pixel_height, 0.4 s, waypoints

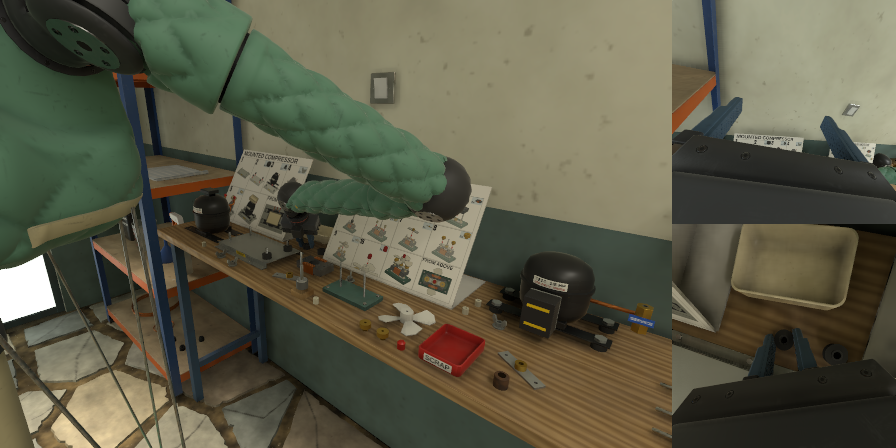R -96 441 1142, 13 87 48, 97 0 -26, 26. L -548 -210 1252, 80 7 59, 59 -3 -81, 110. Base. Camera 459, 0 31 95, 100 0 0

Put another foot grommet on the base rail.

R305235044500500500494 L152026669 B500500500
